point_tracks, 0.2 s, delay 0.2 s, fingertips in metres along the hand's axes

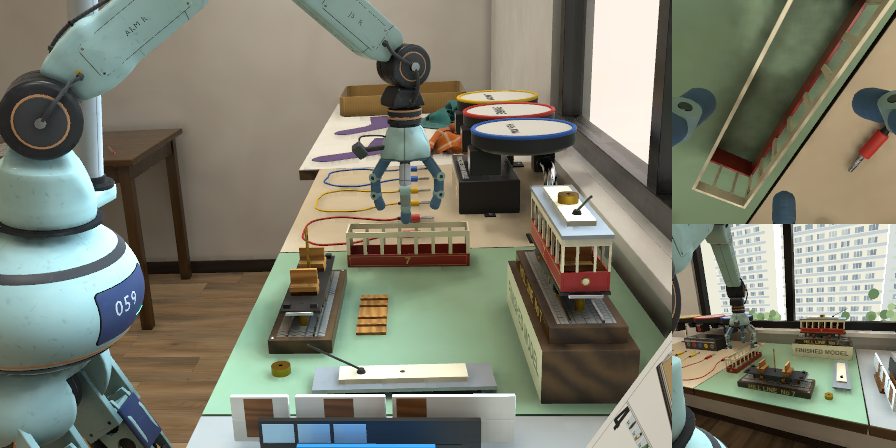R 128 -31 1341, 5 95 30, 12 -30 95, 96, tips 0 -56 147, 48 28 147, -48 28 147. Base. Camera 478, -6 -95 -30
0: (404.2, 140.1, 1.306)
1: (404.9, 215.0, 1.286)
2: (406.9, 197.1, 1.396)
3 thumb: (0.000, -0.056, 0.147)
4 index: (0.048, 0.028, 0.147)
5 middle: (-0.048, 0.028, 0.147)
base: (0.000, 0.000, 0.000)

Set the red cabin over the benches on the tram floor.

0: (404.9, 146.1, 1.309)
1: (405.7, 221.0, 1.290)
2: (407.8, 202.4, 1.400)
3 thumb: (0.000, -0.056, 0.146)
5 middle: (-0.049, 0.028, 0.146)
